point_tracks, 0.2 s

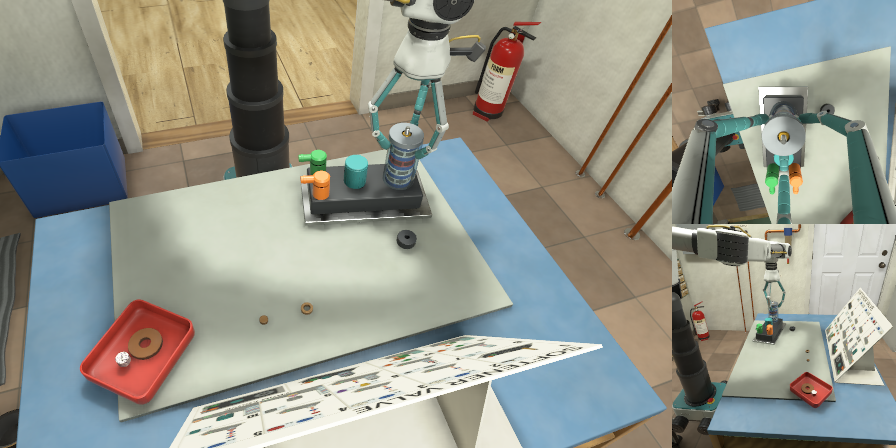R 122 -142 834, -4 65 76, -40 68 -61, 53, tips 0 -33 199, 28 16 199, -29 17 199. Base. Camera 1484, 5 -65 -76
0: (417.0, 80.8, 0.743)
1: (411.4, 129.5, 0.856)
2: (398.4, 153.7, 0.812)
3: (0.000, -0.033, 0.199)
4: (0.028, 0.016, 0.199)
5: (-0.029, 0.017, 0.199)
base: (0.000, 0.000, 0.000)

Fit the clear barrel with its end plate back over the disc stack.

0: (416.9, 80.8, 0.743)
1: (410.1, 131.5, 0.852)
2: (399.7, 151.3, 0.816)
3: (0.000, -0.032, 0.198)
4: (0.026, 0.015, 0.198)
5: (-0.027, 0.015, 0.199)
